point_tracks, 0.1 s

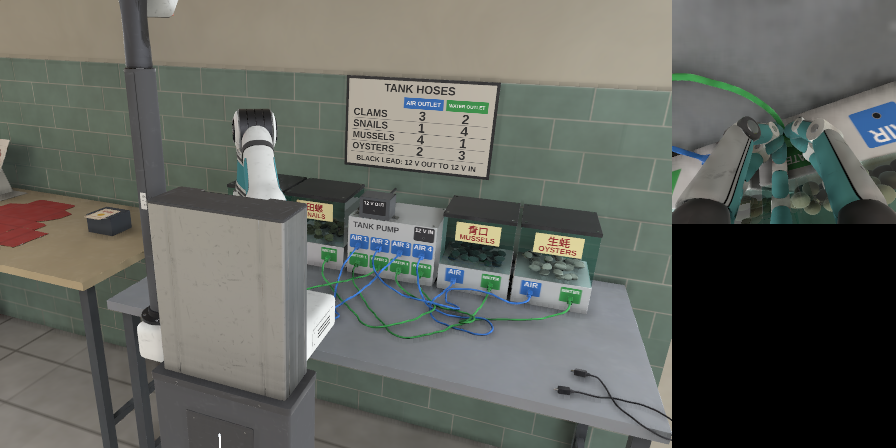R -241 81 1825, 15 69 71, 8 -72 69, 11, tips 0 -14 146, 13 -4 146, 13 8 146, -10 5 144, -5 -6 142. Base. Camera 751, 2 -94 -34
0: (256.8, 222.5, 1.740)
1: (264.8, 249.8, 1.814)
2: (266.3, 243.0, 1.836)
3: (0.000, -0.014, 0.146)
4: (0.013, -0.004, 0.146)
5: (0.013, 0.008, 0.146)
6: (-0.010, 0.005, 0.144)
7: (-0.005, -0.006, 0.142)
base: (0.000, 0.000, 0.000)

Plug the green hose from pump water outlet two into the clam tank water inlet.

0: (257.7, 221.1, 1.744)
1: (266.0, 246.8, 1.824)
2: (266.9, 242.4, 1.837)
3: (0.000, 0.002, 0.137)
4: (-0.008, 0.002, 0.132)
5: (-0.005, -0.006, 0.132)
6: (0.004, -0.006, 0.132)
7: (0.006, 0.002, 0.132)
